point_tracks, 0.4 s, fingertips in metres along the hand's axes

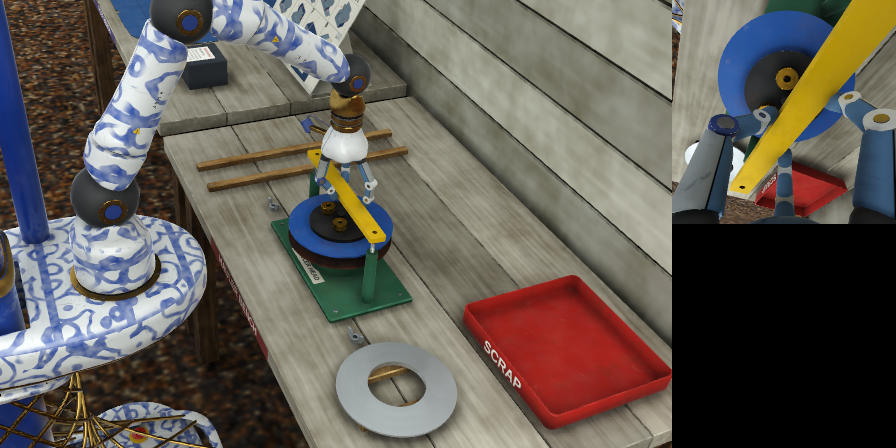R 11 -63 1540, -6 79 61, 91 -21 35, 62, tips 0 -15 147, 43 27 146, -44 27 147. Base. Camera 1063, 6 -79 -61
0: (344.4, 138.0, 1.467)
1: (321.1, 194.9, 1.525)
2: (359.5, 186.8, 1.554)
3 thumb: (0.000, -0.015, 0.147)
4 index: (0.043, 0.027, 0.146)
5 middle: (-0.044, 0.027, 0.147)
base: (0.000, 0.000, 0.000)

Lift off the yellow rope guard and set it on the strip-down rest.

0: (344.8, 134.0, 1.462)
1: (325.0, 190.5, 1.523)
2: (356.5, 184.0, 1.547)
3 thumb: (0.000, 0.009, 0.133)
4 index: (0.045, 0.010, 0.145)
5 middle: (-0.046, 0.009, 0.146)
